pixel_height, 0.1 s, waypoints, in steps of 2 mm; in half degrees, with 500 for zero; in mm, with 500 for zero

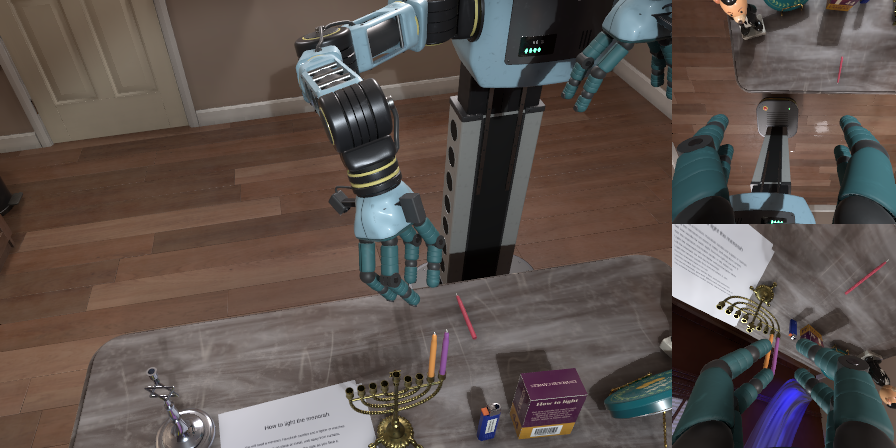R 58 507 453, 26 90 -33, 68 7 73, 24, tips 19 -20 131, 19 20 131, -19 20 131, -19 -20 131. L 373 386 688, 0 100 0, -99 0 -14, 112, tips 19 66 131, 19 -66 131, -19 -66 131, -19 66 131. Camera 1609, -5 66 75, 100 7 0

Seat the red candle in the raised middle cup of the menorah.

R418273548468452489499t500501500i500500500m500500500r500501500 L620089611500500500500
